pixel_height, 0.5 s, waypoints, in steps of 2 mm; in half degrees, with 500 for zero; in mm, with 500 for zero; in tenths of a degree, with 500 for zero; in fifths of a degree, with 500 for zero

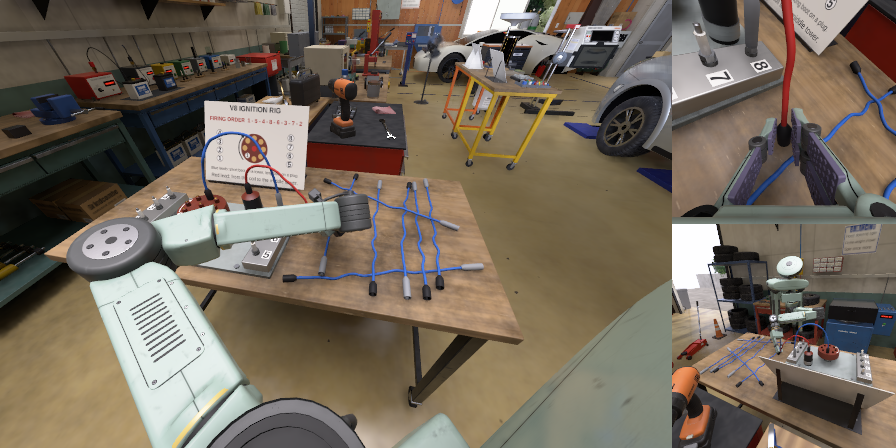R -53 448 517, -35 66 66, 72 -26 64, 18. Base. Head -29 41. Camera 1351, 0 66 75, 100 0 0

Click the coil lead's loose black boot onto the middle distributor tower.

R281172538507533515482 E500500
